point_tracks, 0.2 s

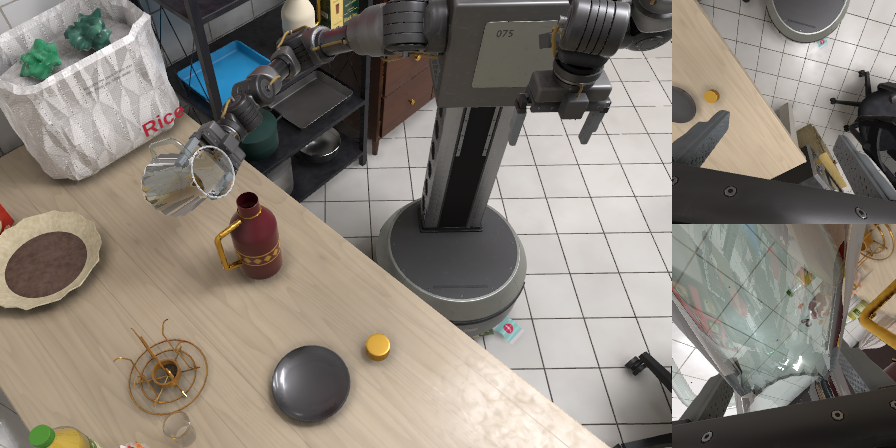R -294 -98 1155, -36 77 -53, 56 63 54, 94. L 360 -149 914, 2 60 80, 100 -2 -1, 110. Camera 1151, -1 -60 -80
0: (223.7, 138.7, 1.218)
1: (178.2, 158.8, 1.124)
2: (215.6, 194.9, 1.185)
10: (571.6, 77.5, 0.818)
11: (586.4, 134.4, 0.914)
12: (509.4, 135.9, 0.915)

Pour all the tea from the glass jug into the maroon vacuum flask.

0: (224.0, 138.1, 1.217)
1: (180.3, 159.5, 1.125)
2: (214.0, 192.7, 1.182)
10: (572.5, 77.1, 0.818)
11: (587.1, 134.1, 0.914)
12: (510.1, 135.5, 0.915)
